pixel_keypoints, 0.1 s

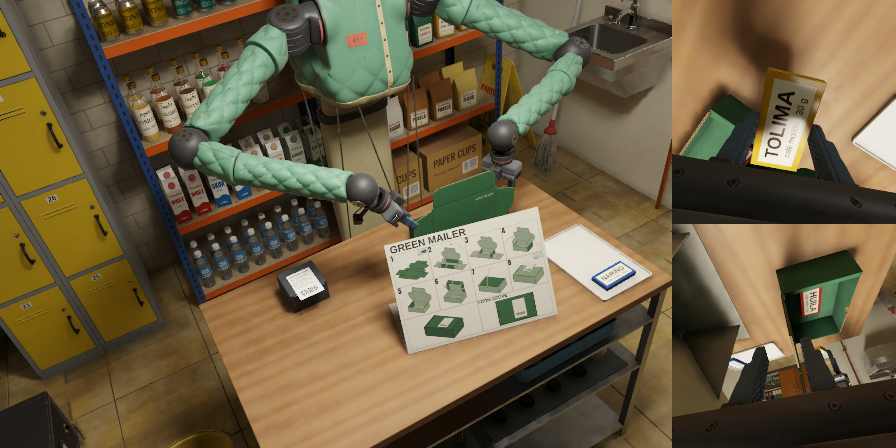R 208 -11 1648, 68 37 63, -35 -58 73, 37. L 520 -100 1839, 15 77 62, 72 34 -60, 55. Base. Camera 2058, -15 -77 -62

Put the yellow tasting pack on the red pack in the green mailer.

R546468500577502500568484500 L648414494655468494639455494 B500500500
